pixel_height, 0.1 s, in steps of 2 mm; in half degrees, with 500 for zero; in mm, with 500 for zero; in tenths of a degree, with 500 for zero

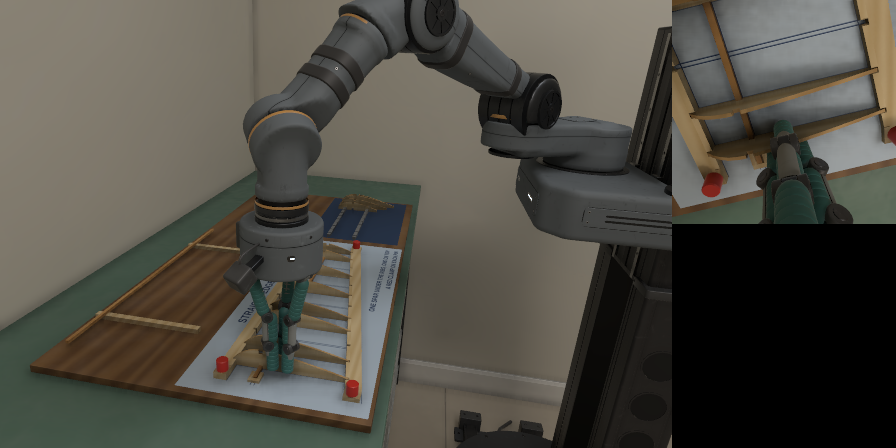R -57 391 545, 0 100 0, 95 0 31, 7. Base. Camera 1224, 1 34 94, 100 -4 0

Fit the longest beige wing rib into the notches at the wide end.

R280359416500500500511 B500500500
